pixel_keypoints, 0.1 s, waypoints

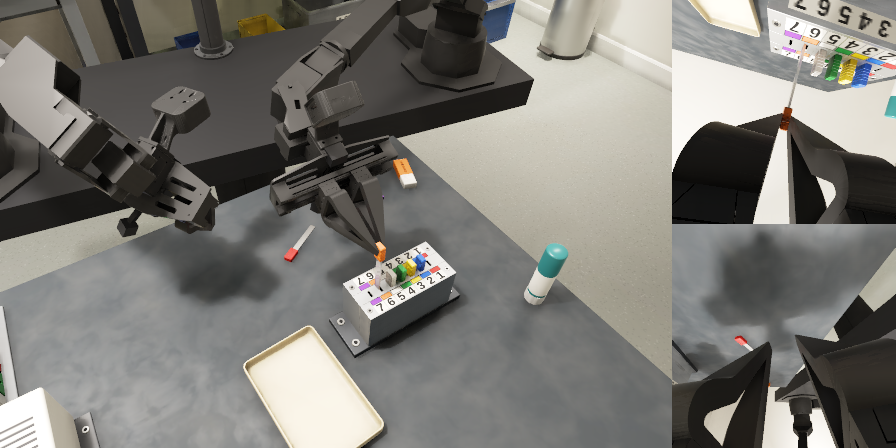R -172 -7 622, 31 35 88, -84 -34 43, 24. L 43 19 516, 49 81 -32, 85 -38 35, 6. Camera 534, -1 -68 -74

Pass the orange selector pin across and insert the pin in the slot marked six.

R303430501379499500354481501 L483401515545517501529529505
